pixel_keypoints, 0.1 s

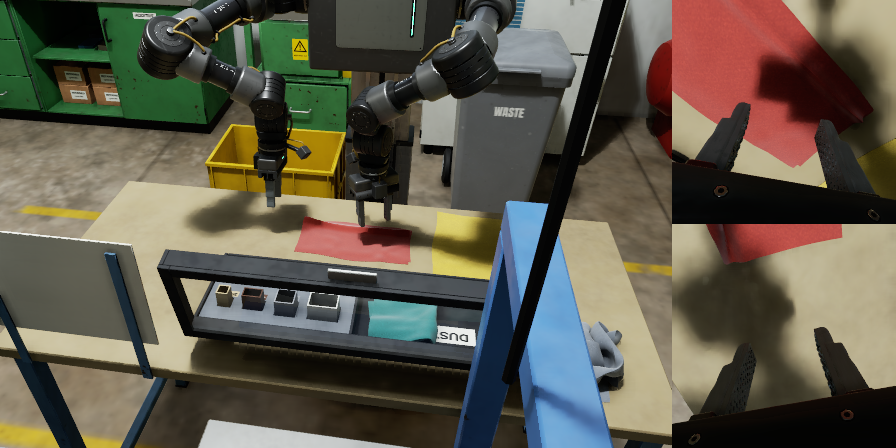R -156 -68 1424, -2 89 46, -15 45 -88, 52. L 94 -15 1387, 5 85 53, 94 -22 27, 57. Base. Camera 884, 0 -80 -60

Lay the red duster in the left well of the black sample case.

R431392497437449501429470497 L532429499548489497516497503 B500500500
